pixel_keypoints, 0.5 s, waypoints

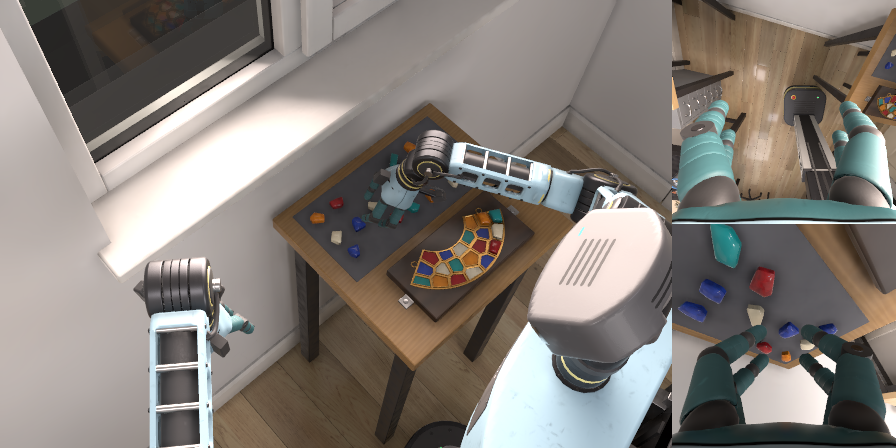R 81 -31 1514, -41 41 81, -12 86 -50, 35, tips 19 -25 131, 19 26 131, -19 26 131, -19 -26 131. L -175 179 1016, -2 49 87, 58 -71 41, 112, tips 19 66 131, 19 -66 131, -19 -66 131, -19 66 131. Base. Camera 1366, 2 -49 -87

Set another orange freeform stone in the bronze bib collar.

R494445494490454501470470510i500500500r500500500 L356647500400642500337755500 B500500500
